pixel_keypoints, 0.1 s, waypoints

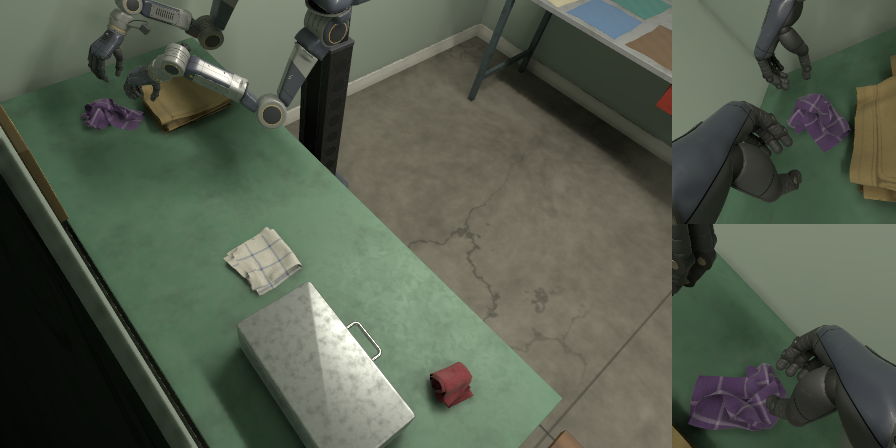R -739 -490 1595, -18 67 72, -56 54 -63, 32, tips 15 23 125, 21 70 125, 4 70 126, -13 71 122, -28 73 109. L -599 -409 1529, -25 52 81, 91 42 1, 29, tips 15 -25 124, 21 -69 125, 4 -69 125, -13 -70 122, -27 -72 109. Base. Camera 2041, 10 -59 -80

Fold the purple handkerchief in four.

R270226500282274498271280502t500501500i500499500m500499500r500499500l500498500 L308261500317310500306302500t500500500i500501500m500501500r500500500l500500500 B500488500
